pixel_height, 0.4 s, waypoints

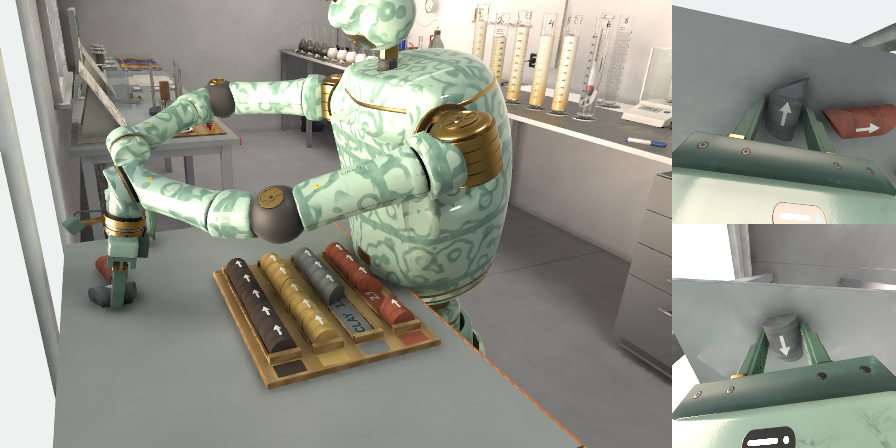R -435 508 1112, -1 100 -1, 77 1 64, 45. L -392 507 865, -19 98 -9, -35 2 94, 53. Base. Camera 526, 1 39 92, 100 -2 0

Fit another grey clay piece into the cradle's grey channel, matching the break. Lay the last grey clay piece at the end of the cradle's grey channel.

R138234024500500500488 L116288025500500500479 B500500500
